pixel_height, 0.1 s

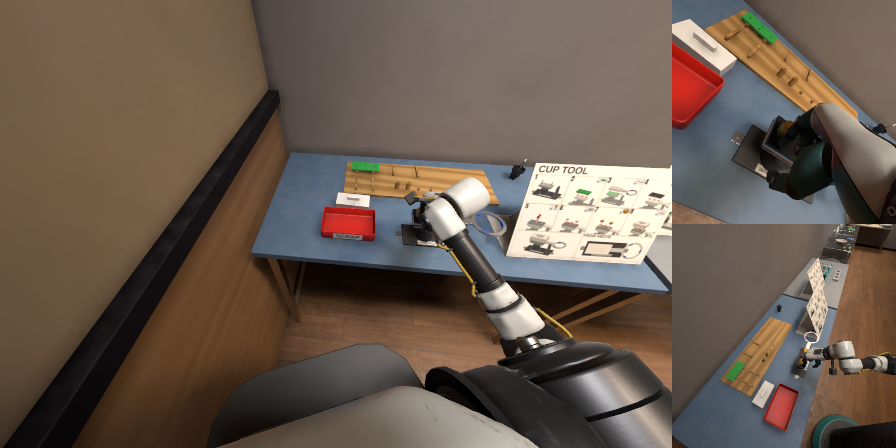R 265 533 457, 0 100 0, 10 0 99, 20, tips 15 21 124, 16 67 124, 7 44 74, -10 40 66, -21 39 59. Base. Head -15 50. Camera 663, 0 77 64, 100 0 0

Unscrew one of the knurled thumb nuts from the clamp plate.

R429217130500501500501t500500500i498501500m500500499r500500500l499500499
